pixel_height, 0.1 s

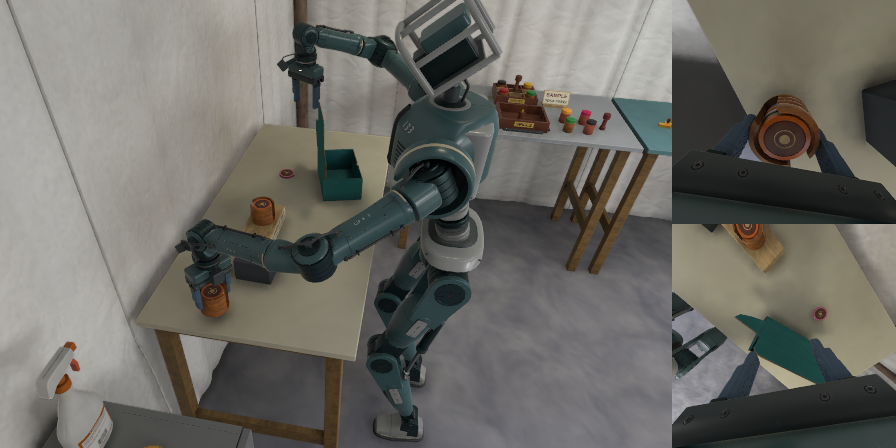R -79 645 1459, 0 100 -1, -77 0 64, 72. L -300 940 874, -2 100 0, 69 1 72, 77. Base. Camera 1011, 2 62 79, 100 -3 0

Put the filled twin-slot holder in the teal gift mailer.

R305100365500500500500 L210282120500500500495 B500500500
